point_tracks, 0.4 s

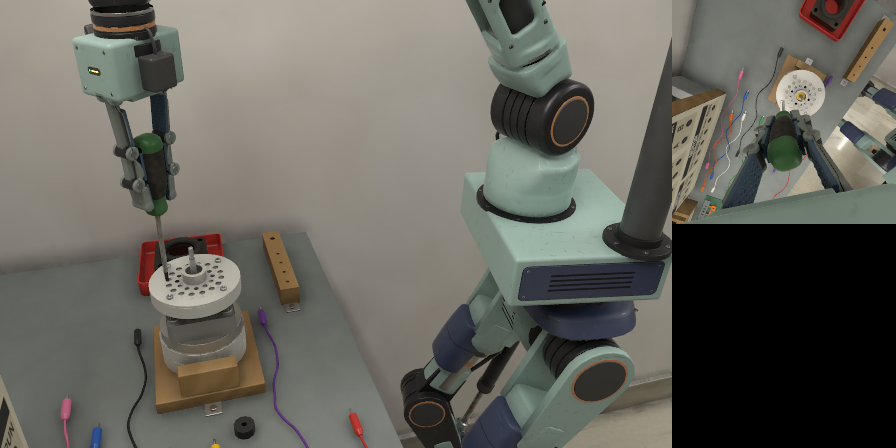R -220 -44 727, 0 87 50, 54 -42 73, 26. Base. Camera 642, 0 -86 -51
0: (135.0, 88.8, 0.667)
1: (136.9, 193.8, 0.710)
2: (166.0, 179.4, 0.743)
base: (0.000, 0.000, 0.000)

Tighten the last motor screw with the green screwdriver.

0: (133.8, 76.2, 0.686)
1: (150.7, 175.6, 0.738)
2: (149.4, 169.2, 0.754)
